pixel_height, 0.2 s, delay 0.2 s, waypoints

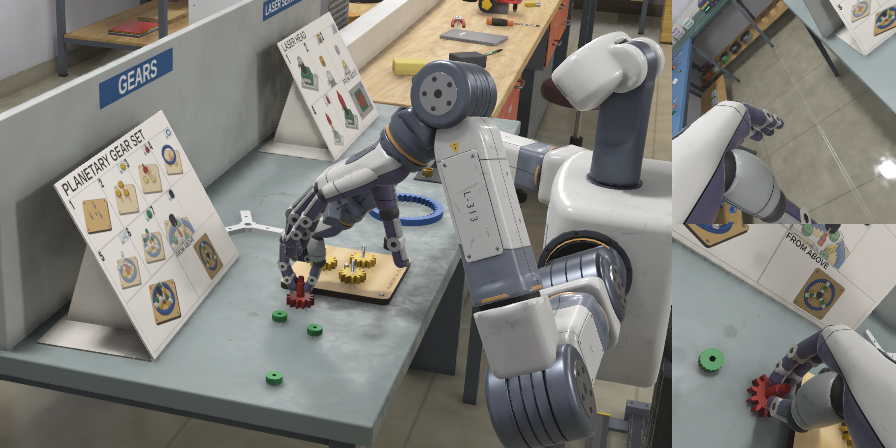R -20 789 1715, 0 100 0, -91 0 40, 9, tips 15 33 125, 24 58 125, 6 57 126, -10 40 66, -21 39 60. L 39 489 1157, 0 100 0, 96 0 -27, 96, tips 15 12 123, 21 -106 124, 4 -106 125, -13 -107 122, -28 -104 102. Camera 828, 2 37 93, 100 -5 0

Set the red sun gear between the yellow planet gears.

R302264069500499500491t501511497i499497499m500498498r500500496l501501496 L349248339
